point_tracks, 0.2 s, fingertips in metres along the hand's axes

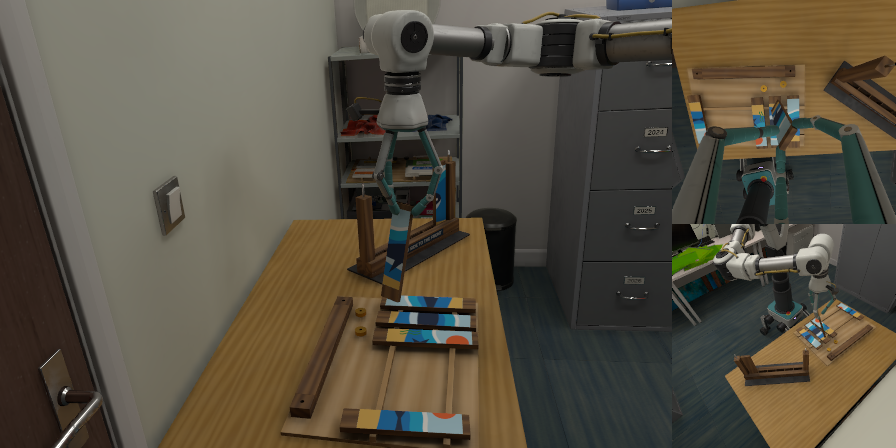R 116 -28 988, 3 93 36, 70 -28 66, 30, tips 0 -15 195, 23 7 198, -24 8 198. Base. Camera 595, -8 -92 -38
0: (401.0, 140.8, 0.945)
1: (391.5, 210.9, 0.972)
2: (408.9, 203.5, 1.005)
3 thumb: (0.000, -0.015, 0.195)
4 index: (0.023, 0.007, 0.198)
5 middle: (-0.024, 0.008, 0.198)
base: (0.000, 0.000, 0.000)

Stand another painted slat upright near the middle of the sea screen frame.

0: (408.7, 132.4, 0.991)
1: (407.2, 198.4, 1.026)
2: (412.7, 191.5, 1.055)
3 thumb: (0.000, -0.014, 0.196)
4 index: (0.006, 0.004, 0.194)
5 middle: (-0.007, 0.004, 0.194)
